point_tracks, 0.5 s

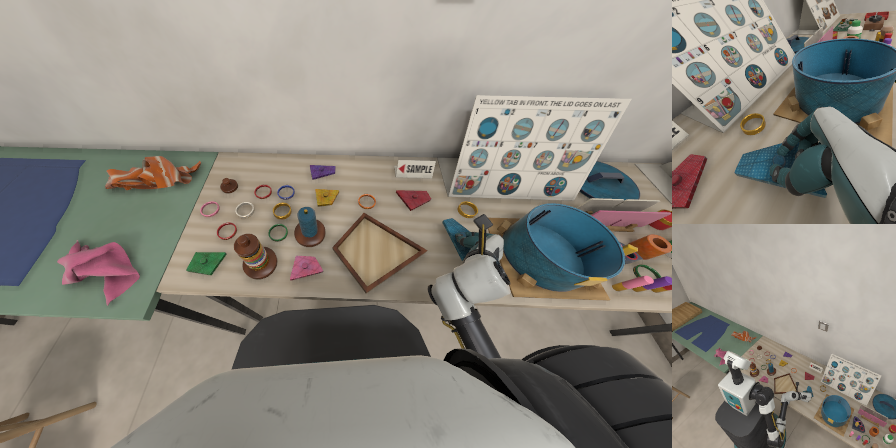R 350 32 609, -11 -22 97, 99 -14 8, 4, tips 16 33 124, 16 60 125, 6 44 69, -10 41 62, -22 40 56. Base. Head -4 56. Camera 610, 0 -52 -85
0: (500.4, 249.3, 0.493)
1: (459.6, 235.3, 0.608)
2: (468.0, 234.1, 0.610)
3: (0.016, 0.033, 0.124)
4: (0.016, 0.060, 0.125)
5: (0.006, 0.044, 0.069)
6: (-0.010, 0.041, 0.062)
7: (-0.022, 0.040, 0.056)
base: (0.000, 0.000, 0.000)
head: (-0.064, 0.971)

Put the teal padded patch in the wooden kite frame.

0: (490.2, 246.6, 0.491)
1: (442.2, 234.0, 0.595)
2: (447.7, 230.7, 0.601)
3: (0.015, 0.037, 0.123)
4: (0.016, 0.057, 0.124)
6: (-0.011, 0.041, 0.062)
7: (-0.021, 0.040, 0.057)
